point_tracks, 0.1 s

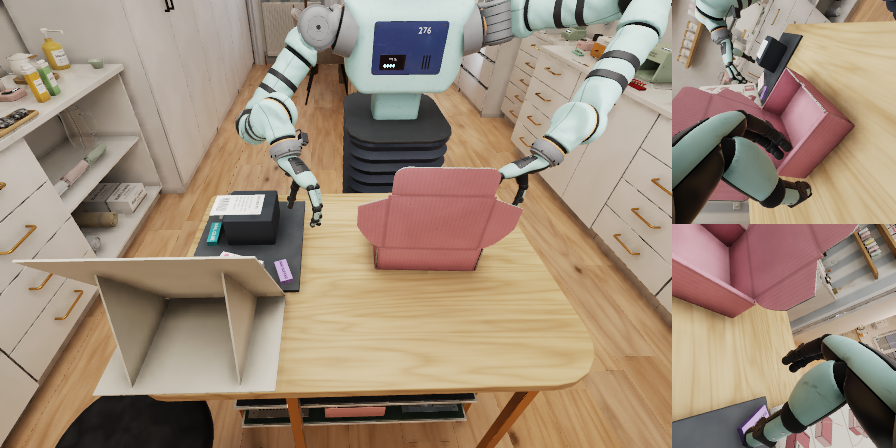R -69 -24 723, -11 88 46, 66 41 -62, 76, tips 13 -5 104, 17 84 106, 3 83 105. L 362 -43 752, -5 90 43, 100 1 9, 38, tips 13 -14 104, 18 -64 105, 3 -65 105. Base. Camera 565, 0 -77 -64
0: (306.4, 155.4, 0.668)
1: (288.6, 202.7, 0.754)
2: (316.7, 220.7, 0.693)
3: (0.013, -0.005, 0.104)
4: (0.017, 0.084, 0.106)
5: (0.003, 0.083, 0.105)
10: (517.6, 148.2, 0.700)
11: (514.9, 203.6, 0.755)
12: (489.5, 203.1, 0.749)
13: (0.013, -0.014, 0.104)
14: (0.018, -0.064, 0.105)
15: (0.003, -0.065, 0.105)
base: (0.000, 0.000, 0.000)

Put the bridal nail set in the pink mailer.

0: (290.7, 159.5, 0.653)
1: (276.9, 204.2, 0.747)
2: (293.9, 227.0, 0.676)
5: (0.004, 0.083, 0.105)
10: (517.6, 148.2, 0.701)
11: (514.9, 203.6, 0.755)
12: (489.5, 203.1, 0.749)
